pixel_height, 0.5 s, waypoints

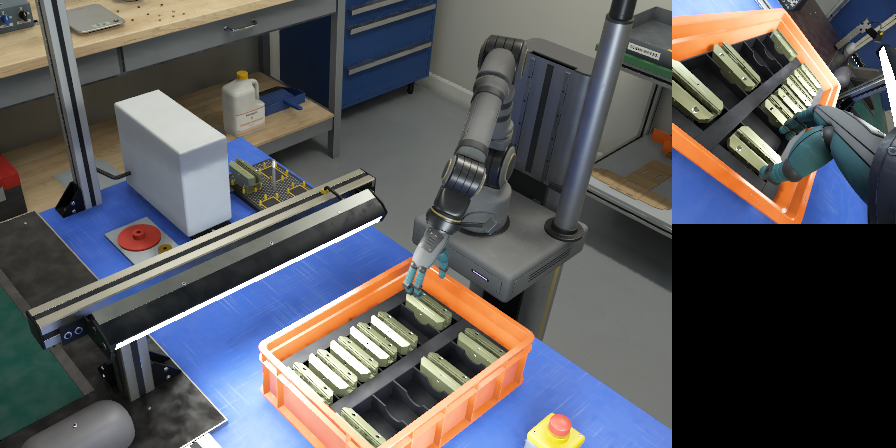R 203 913 1058, 14 98 13, -75 20 -63, 52, tips 13 7 104, 18 72 106, 4 71 106. Base. Camera 1051, 2 59 80, 100 -3 0

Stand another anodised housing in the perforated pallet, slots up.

R427308074498500501501t500499500i500501500m500500500 B500500500
